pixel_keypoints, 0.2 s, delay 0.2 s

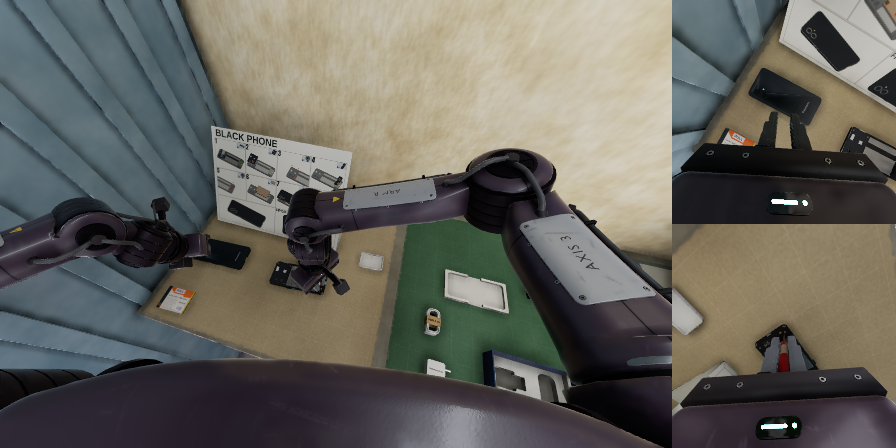R -46 158 632, 0 58 81, -68 60 -43, 10. L -348 67 617, -8 16 98, 99 -14 10, 17. Base. Head 5 54. Camera 1511, 0 -59 -81

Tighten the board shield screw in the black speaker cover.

R479558507486587499478592511 L338533501 B500500500 E501500
